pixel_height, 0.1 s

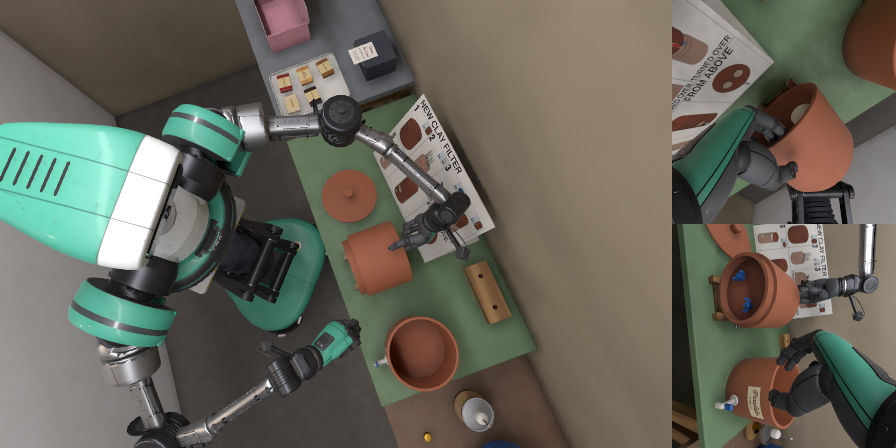R -51 946 -75, 44 87 -23, 47 -1 88, 35, tips 15 22 124, 24 72 126, 6 71 125, -10 40 66, -21 40 60. L 79 984 168, -85 43 -30, -41 -90 -13, 21, tips 15 -27 124, 24 -64 125, 6 -64 125, -10 -41 66, -21 -39 59. Base. Camera 1191, -8 97 23, 100 9 0

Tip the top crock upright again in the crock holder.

R348341245500500500499t500500500i500499500r500500500l501500499 L392247207500499500494t500497500i500505500m500504500r500500500l500500500 B500500500
